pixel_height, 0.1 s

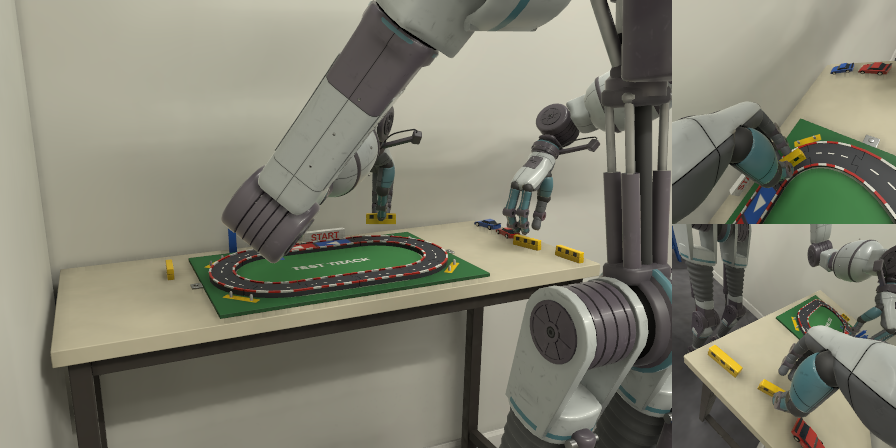R 453 368 1413, 0 100 0, -80 0 -60, 31, tips 21 32 153, 30 83 154, 6 84 155. L 104 331 1412, -1 100 -1, -13 -1 -99, 8, tips 22 -43 153, 30 -72 154, 6 -71 155. Base. Camera 418, 0 25 97, 100 1 0

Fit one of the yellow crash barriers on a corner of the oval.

R528223049500500500499t500501500i500500500m500499499 L395209079501521499492t502482494i499511496m501507497 B500500500
